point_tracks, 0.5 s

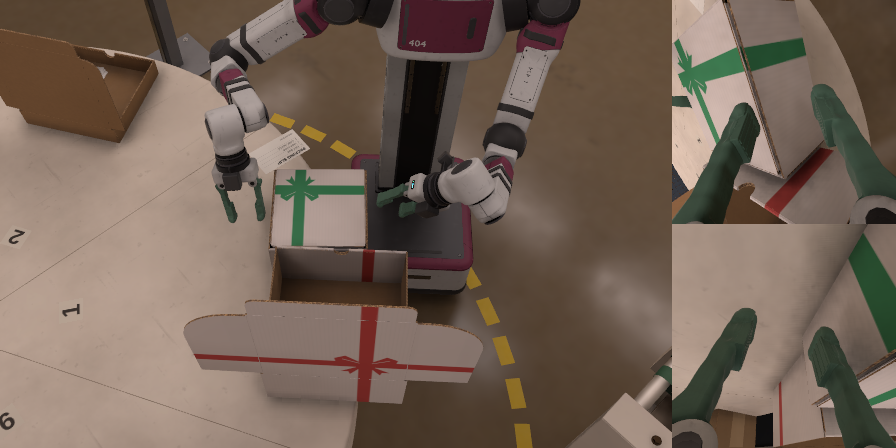R -190 -23 1420, 13 81 58, 99 -7 -13, 44. L 120 -40 1373, -58 18 79, 80 33 50, 44. Camera 1272, -1 -53 -85
0: (232.7, 163.4, 1.351)
1: (230.5, 213.1, 1.425)
2: (260.1, 211.0, 1.416)
10: (434.7, 190.2, 1.278)
11: (405.4, 208.6, 1.389)
12: (381.8, 197.7, 1.357)

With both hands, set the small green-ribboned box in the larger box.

0: (232.4, 163.6, 1.351)
1: (230.4, 213.3, 1.425)
2: (260.0, 211.1, 1.416)
10: (432.6, 202.1, 1.312)
11: (404.2, 219.2, 1.423)
12: (381.2, 208.8, 1.391)
